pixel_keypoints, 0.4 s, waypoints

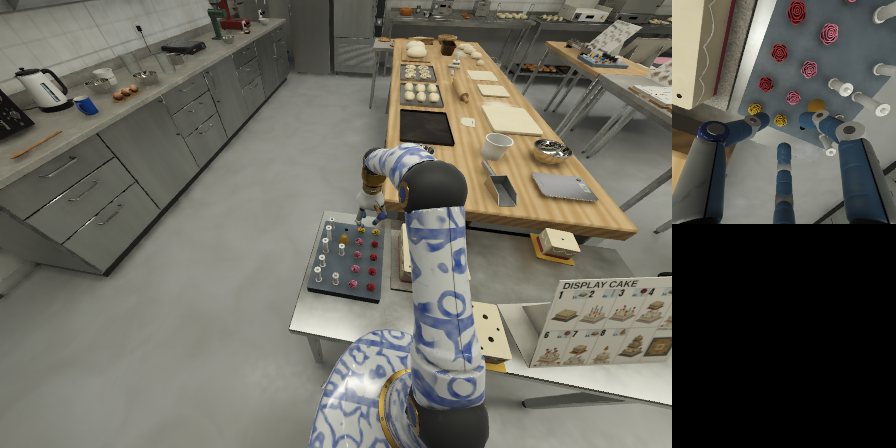R 113 -13 840, 0 65 76, -97 -18 16, 39, tips 0 -27 147, 24 14 147, -24 14 146. Base. Camera 801, 0 -65 -76

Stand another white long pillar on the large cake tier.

R490463546498499542486495540t500500500i500500500m500500500 B500500500
